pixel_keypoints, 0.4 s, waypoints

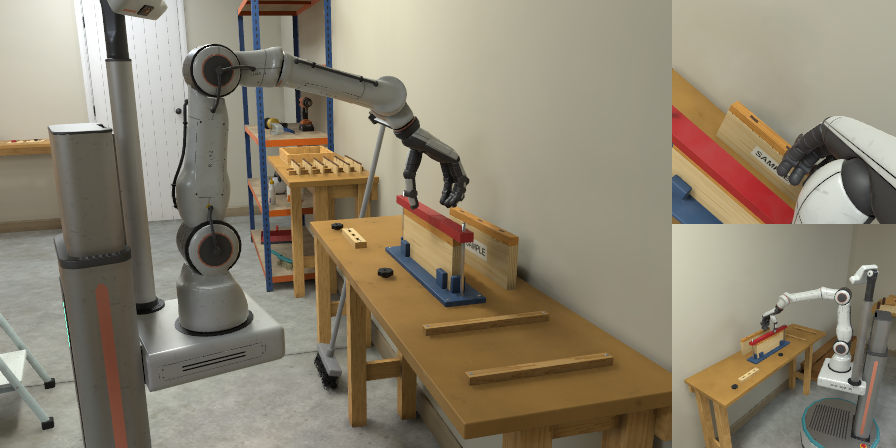R 239 -61 1482, 1 97 25, 94 -9 32, 66, tips 21 23 177, 30 110 178, 6 110 178, -18 111 172, -39 114 155. Base. Camera 511, -2 -97 -25

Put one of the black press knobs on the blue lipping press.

R594393500574465498610461502t500471501i493531502m502456455r502456467l506461486 B500500500
